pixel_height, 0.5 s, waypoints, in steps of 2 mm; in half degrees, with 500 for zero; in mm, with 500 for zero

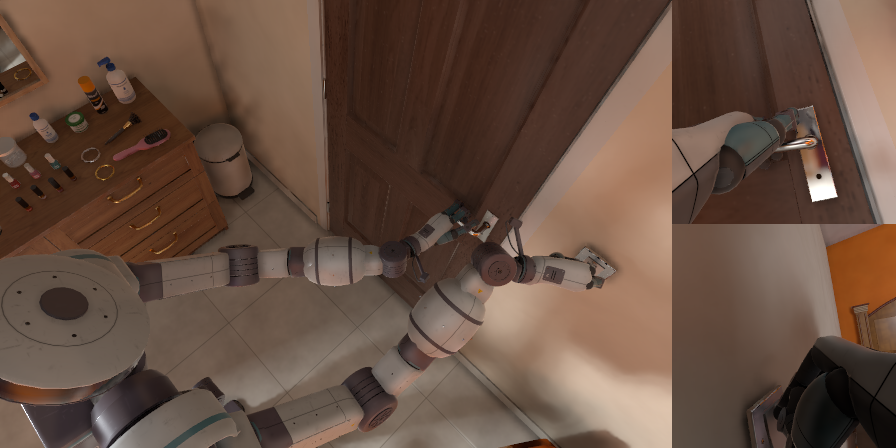R 598 999 438, 76 56 32, 61 -47 -63, 0, tips 30 54 100, 26 58 153, 8 55 93. L 380 1244 671, 74 60 30, -35 73 -59, 0, tips 83 -118 98, 33 -101 130, 7 -105 138. Camera 2215, 0 87 49, 100 0 0

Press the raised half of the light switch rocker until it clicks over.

R588265607500500500500t500500500i500502501m500500500 L458230484500500500500i500500500m500500500
